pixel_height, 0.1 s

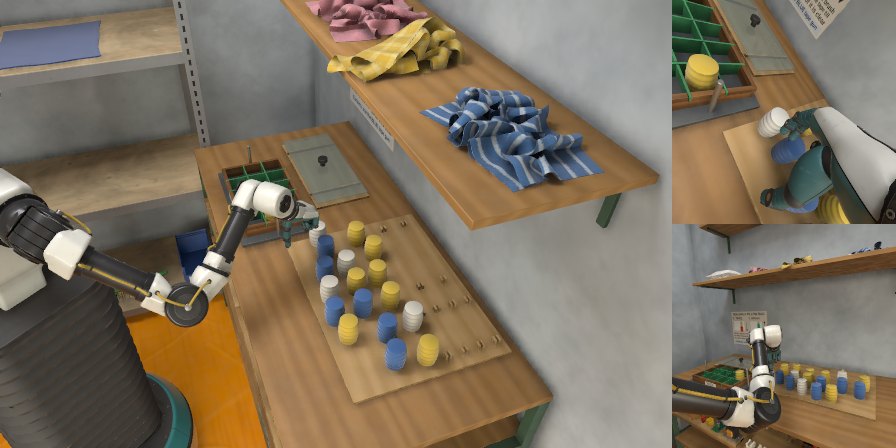R -101 992 1114, -1 100 2, 57 -1 82, 77, tips 15 1 124, 24 92 126, 7 92 125, -10 40 66, -22 39 59. Base. Camera 1116, 0 65 76, 100 0 0

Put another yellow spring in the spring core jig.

R306246121500496500501t500500500i500501500m500501500r500500500l500500500 B500500500
